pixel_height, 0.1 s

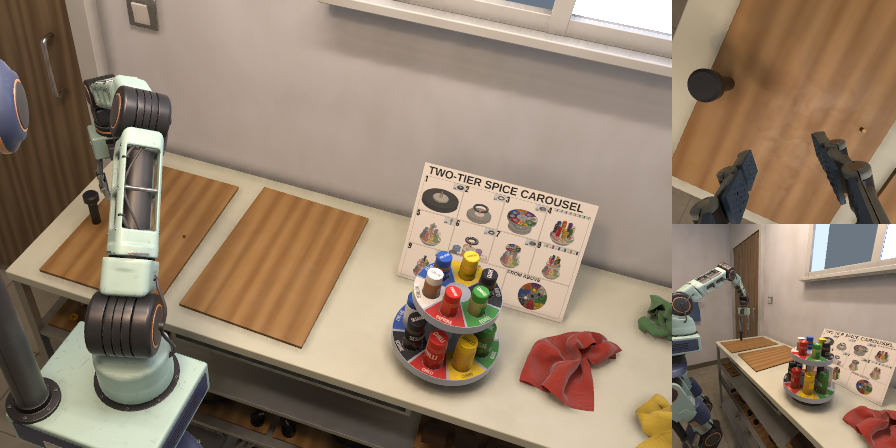R -454 1129 1296, 0 100 1, 91 0 40, 60. Base. Camera 1302, 4 68 73, 100 -6 0

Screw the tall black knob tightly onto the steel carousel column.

R103183163500493500500 B500500500
